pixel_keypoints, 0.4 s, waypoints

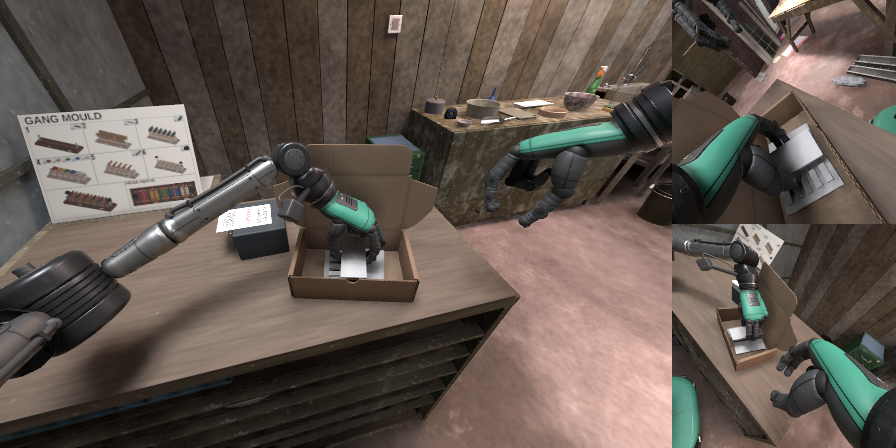R 254 -20 361, -20 85 49, -60 -50 62, 30, tips 15 24 124, 24 69 125, 6 69 125, -10 40 66, -21 39 60. L 36 61 491, 3 77 63, -100 -2 6, 44, tips 15 -17 125, 23 -76 126, 7 -76 125, -10 -43 56, -22 -42 51. Base. Head 6 32. Camera 423, -1 -78 -63

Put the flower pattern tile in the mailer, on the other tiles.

R725350500693491496654465503t500501500i500500500r500500500l500500500 L518489540505558533529558535t500492499i500504499m500503500r500500500l501500500 B500500500 E500500
